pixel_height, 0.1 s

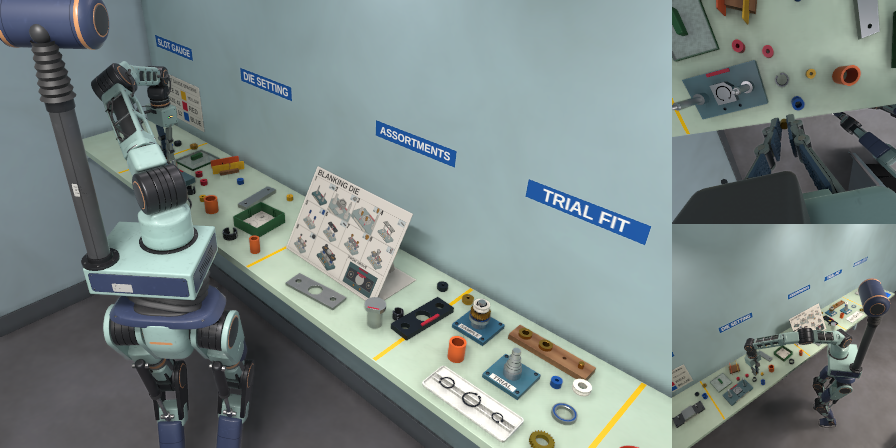R -593 911 1903, -1 100 -1, 76 0 -65, 12. Base. Camera 1089, 0 53 85, 100 0 0

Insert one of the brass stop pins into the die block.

R167153178500500500488 B523527500
